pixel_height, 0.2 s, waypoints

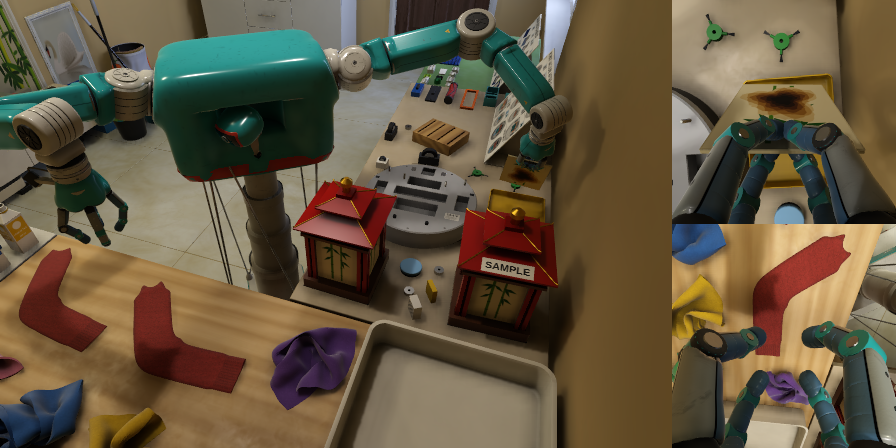R -441 536 597, 0 100 -1, 84 1 55, 42, tips 0 -28 123, 28 0 123, 0 27 123, -27 0 123. L 509 687 1012, 15 90 42, 92 -28 28, 2, tips 0 7 123, 7 0 122, 0 -9 123, -9 0 123. Base. Camera 872, -2 66 75, 100 2 0

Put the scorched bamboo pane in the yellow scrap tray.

R101231335500500500501t500501499i500500500m500500500r500500500 L529164174502492493498t500482488i475502481m499524484r525502482 B500500500
